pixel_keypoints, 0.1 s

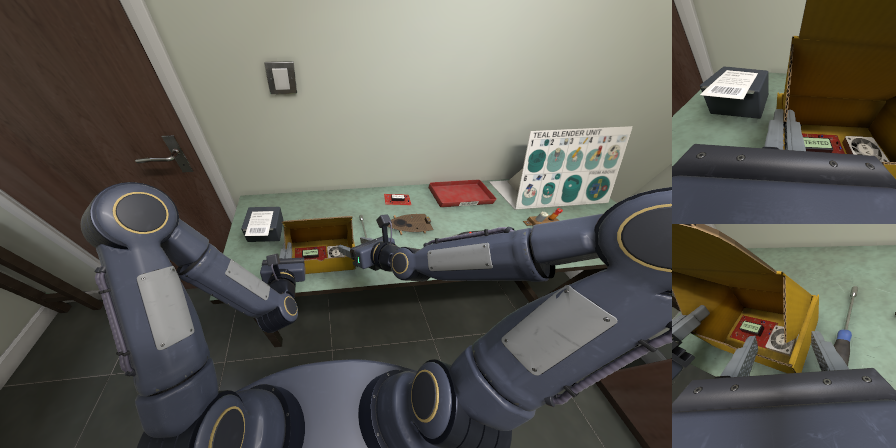R 51 62 664, -49 -10 86, 85 -27 45, 69. L -148 71 680, -8 -56 82, 100 -5 7, 2. Base. Camera 645, 0 -68 -73

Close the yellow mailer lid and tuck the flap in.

R545533500505536490527520500 L446578500452533500448534501
